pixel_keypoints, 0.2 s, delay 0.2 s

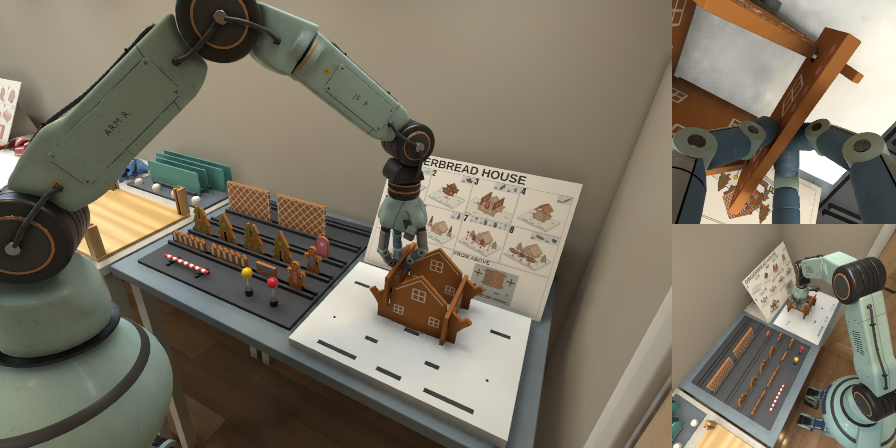R 130 77 785, 2 89 46, -86 -21 46, 4, tips 0 -13 146, 6 6 144, -6 6 143. Base. Camera 573, 1 -87 -49

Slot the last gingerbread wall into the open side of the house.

R564492515565570516558566512t500515492i487489490m513490491 B500500500
